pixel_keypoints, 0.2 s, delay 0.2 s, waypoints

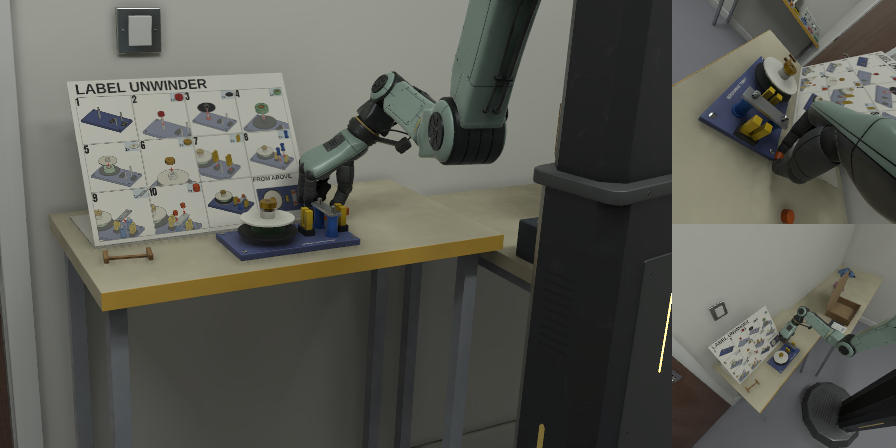R -25 -19 1687, -10 87 48, -95 7 -31, 3, tips 20 41 149, 21 72 151, 8 53 89, -13 49 80. Base. Camera 1372, 4 -95 -31

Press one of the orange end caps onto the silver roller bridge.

R492397500490482499482483500t501513495i502486495m500500494r500500494 B500500501
